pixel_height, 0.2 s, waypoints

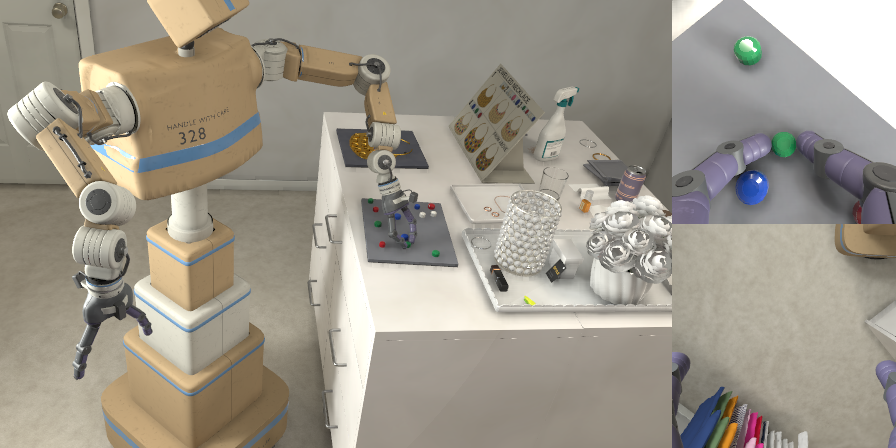R -325 895 853, 0 100 0, 62 0 79, 126, tips 0 -74 146, 0 74 147. L 297 1043 1473, 40 84 -37, -67 0 -74, 17, tips 0 17 146, 0 -17 146. Base. Camera 1071, 5 56 83, 100 -9 0

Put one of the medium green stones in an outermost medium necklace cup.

R114348176 L407240027501500500497t500497500i500502500 B500500500
